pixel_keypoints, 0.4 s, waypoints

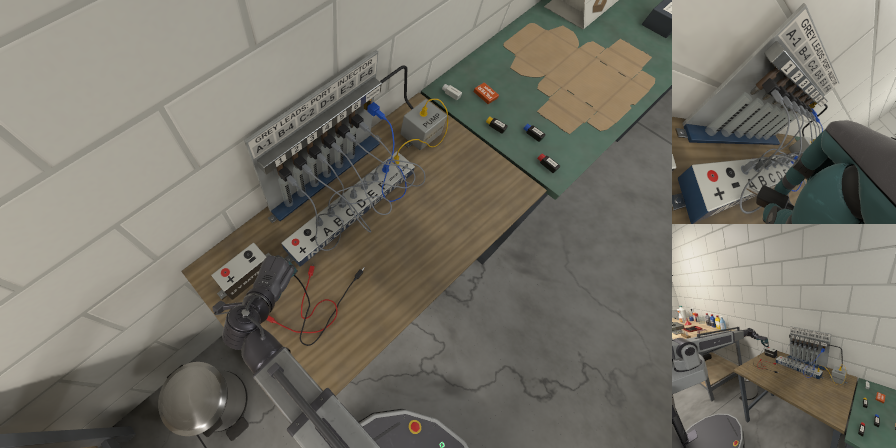R -134 119 1011, 24 12 96, 20 -98 7, 0, tips 16 38 122, 16 61 122, 7 32 70, -8 29 64, -17 31 56. Base. Camera 1949, -2 -43 -90

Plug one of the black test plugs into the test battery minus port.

R401567515432566506430550507t503521491i504479493m500500500r500499499l501500501 B500500500
